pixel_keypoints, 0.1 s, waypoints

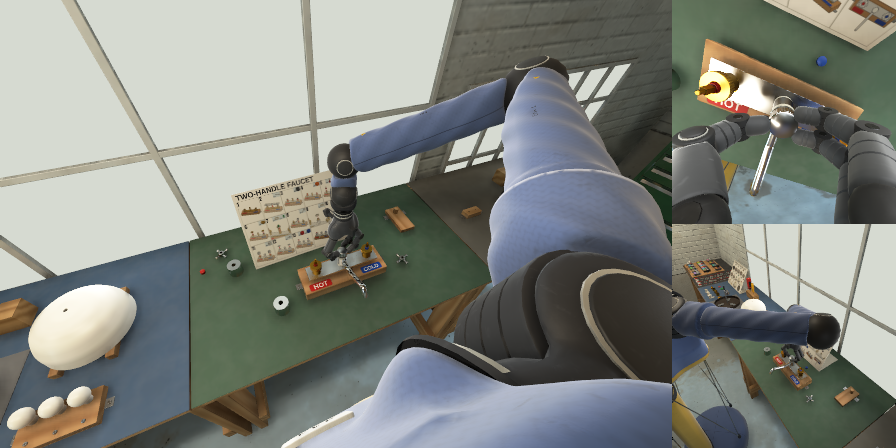R 23 98 910, 0 70 71, 75 -47 47, 25, tips 0 -27 159, 15 20 160, -15 21 160. Base. Camera 845, 0 -70 -71

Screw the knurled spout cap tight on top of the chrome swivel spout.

R507507503503544507509538499t500509497i500492496m500492496 B500500500
